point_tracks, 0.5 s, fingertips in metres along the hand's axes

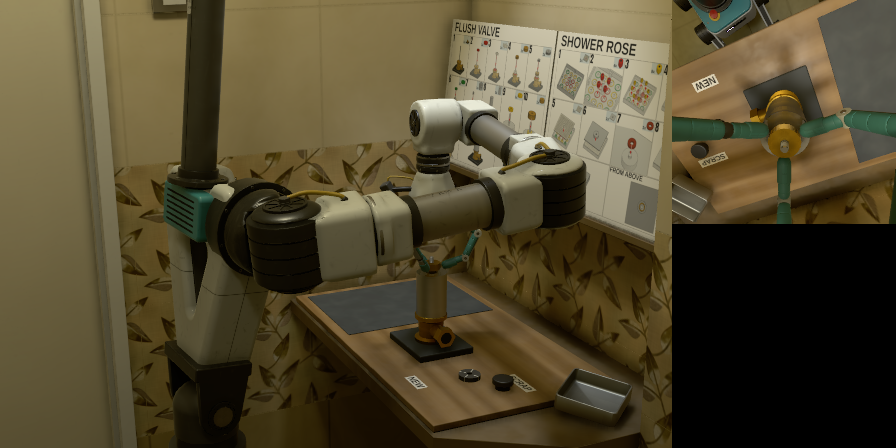R 175 100 1746, 1 96 28, 50 -25 83, 36, tips 0 -24 167, 21 13 168, -21 12 167. Camera 727, -2 -96 -27
0: (431.3, 214.5, 1.713)
1: (424.0, 282.1, 1.723)
2: (436.7, 273.2, 1.770)
3 thumb: (0.000, -0.024, 0.167)
4 index: (0.021, 0.013, 0.168)
5 middle: (-0.021, 0.012, 0.167)

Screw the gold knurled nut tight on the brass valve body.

0: (431.6, 214.5, 1.713)
1: (427.2, 280.2, 1.733)
2: (434.2, 275.0, 1.760)
3 thumb: (0.000, -0.016, 0.166)
4 index: (0.014, 0.008, 0.165)
5 middle: (-0.013, 0.007, 0.165)
